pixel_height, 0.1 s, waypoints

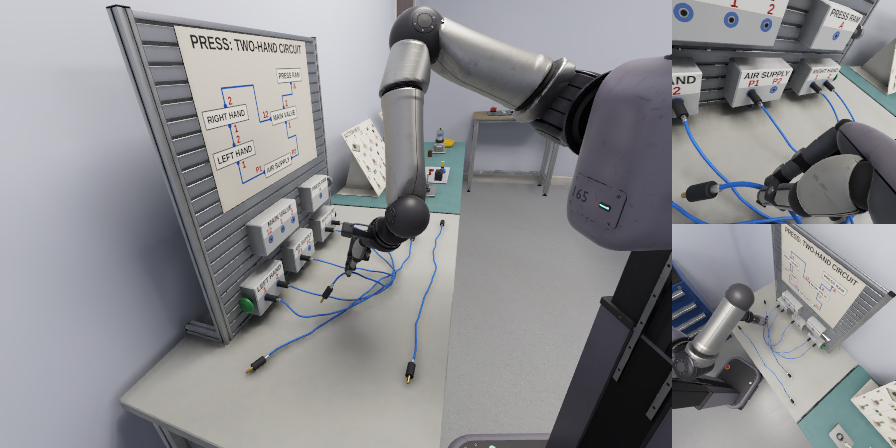R -2 364 527, -43 90 -5, -12 0 99, 0, tips 12 33 106, 14 45 106, 6 38 53, -8 36 47. Base. Camera 479, -4 44 90, 100 8 0

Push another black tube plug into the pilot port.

R348268115500500500501t501517494i503483493m500500500r500500500 B500500500
